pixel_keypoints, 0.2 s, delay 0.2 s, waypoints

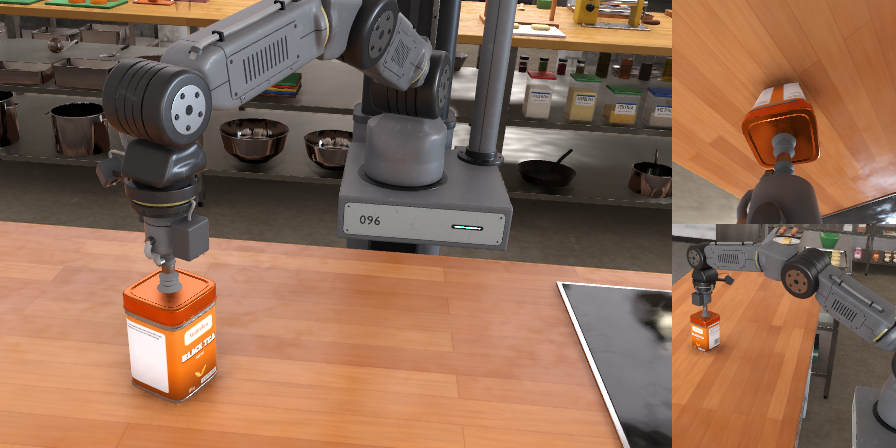R -168 70 721, -4 90 42, 48 -35 80, 0. Camera 479, 5 -91 -42

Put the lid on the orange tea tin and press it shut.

R329440502315623478354586523
